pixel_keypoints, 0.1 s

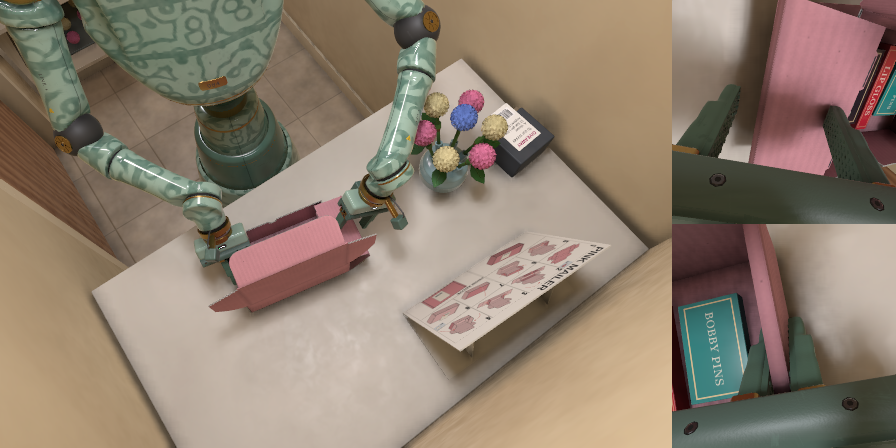R -222 121 1152, 24 79 56, -92 37 -13, 9. L 32 4 1148, -35 54 77, -84 19 -51, 68. Base. Camera 1148, -1 -35 -94

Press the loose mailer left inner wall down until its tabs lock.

R383517510407576508399581509 L534457503498507506528497502 B500500500
